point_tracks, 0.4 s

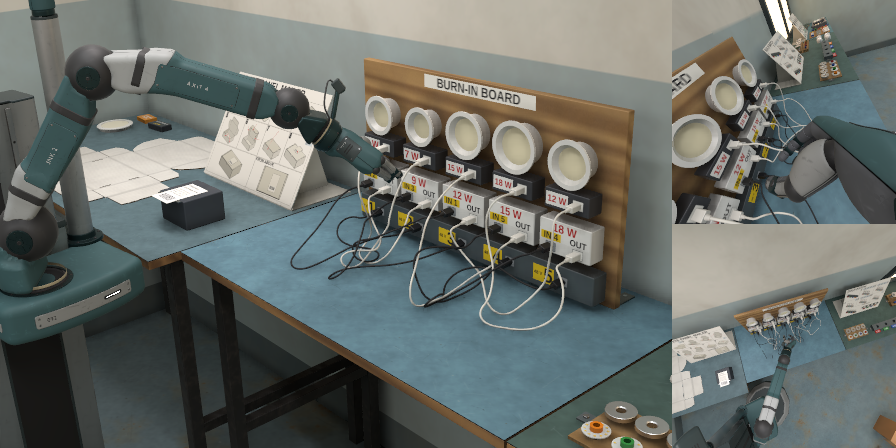R 107 -111 1738, 59 22 78, 55 59 -59, 15, tips 15 26 124, 15 68 125, 7 44 75. Base. Camera 802, -5 -92 -38
0: (354.6, 148.2, 1.645)
1: (384.6, 161.1, 1.748)
2: (395.1, 171.1, 1.728)
3: (0.015, 0.026, 0.124)
4: (0.015, 0.068, 0.125)
5: (0.007, 0.044, 0.075)
base: (0.000, 0.000, 0.000)

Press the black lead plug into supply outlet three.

0: (353.9, 125.7, 1.616)
1: (385.6, 140.2, 1.718)
2: (395.9, 150.1, 1.697)
3: (0.015, 0.025, 0.124)
5: (0.006, 0.043, 0.074)
